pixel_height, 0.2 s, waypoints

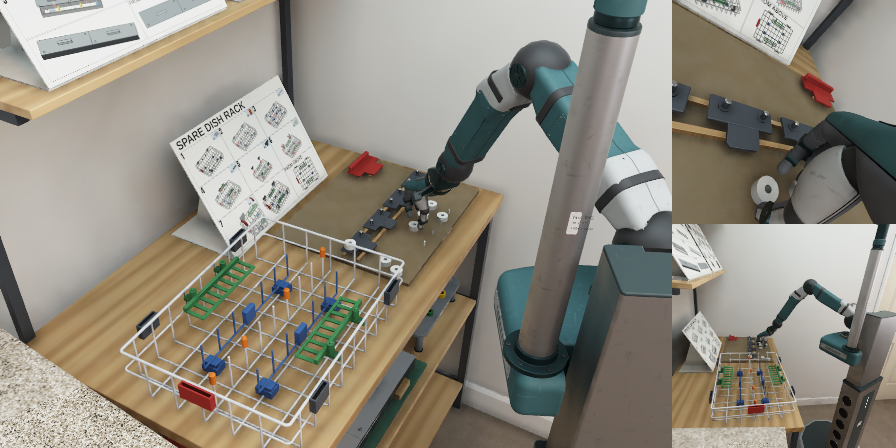R 192 957 1350, 0 100 0, -41 0 91, 21, tips 15 22 124, 15 72 126, 7 43 74. Base. Camera 998, 0 58 81, 100 0 0

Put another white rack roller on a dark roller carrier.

R414223027500500500501t500499500i500500500m500500499 B500500500
